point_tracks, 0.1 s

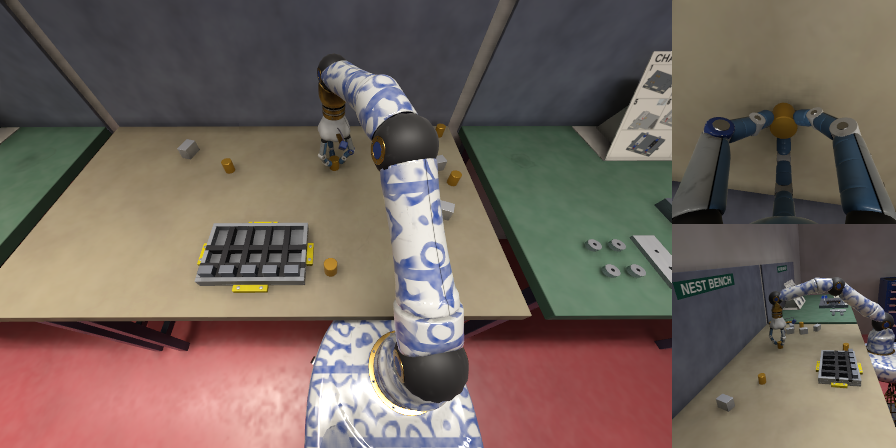R -5 -205 774, 0 57 82, -97 -20 14, 27, tips 0 -22 146, 19 10 146, -19 10 146. Base. Head 0 55. Camera 1416, 0 -57 -82
0: (333.0, 123.2, 0.676)
1: (340.5, 158.9, 0.771)
2: (326.1, 156.4, 0.778)
3: (0.000, -0.022, 0.146)
4: (0.019, 0.010, 0.146)
5: (-0.019, 0.010, 0.146)
base: (0.000, 0.000, 0.000)
head: (0.001, 0.961)

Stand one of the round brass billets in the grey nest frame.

0: (332.9, 120.2, 0.669)
1: (338.2, 156.3, 0.765)
2: (328.2, 154.6, 0.770)
3: (0.000, -0.015, 0.143)
4: (0.008, 0.005, 0.142)
5: (-0.007, 0.004, 0.141)
head: (-0.002, 0.960)
